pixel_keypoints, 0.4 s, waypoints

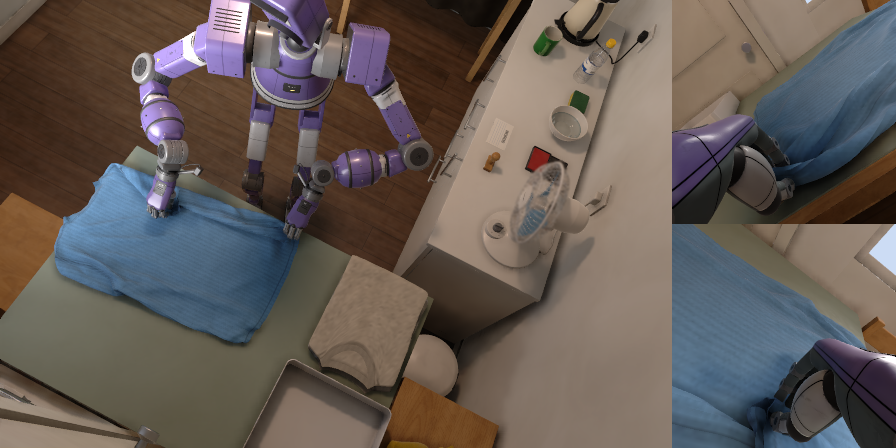R -525 -46 1694, -14 35 93, -44 82 -38, 11, tips 15 35 124, 21 60 125, 4 61 125, -13 60 122. L -143 18 1742, -25 55 80, 39 -70 60, 0, tips 17 -45 120, 21 -58 124, 4 -58 123, -12 -58 121. Base. Camera 2426, 16 -39 -91

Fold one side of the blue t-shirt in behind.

R326454500333473499330481501t503530486i499482493m500492496r500496500 Lt502479489i498517493m500507498r500504500 B500500500
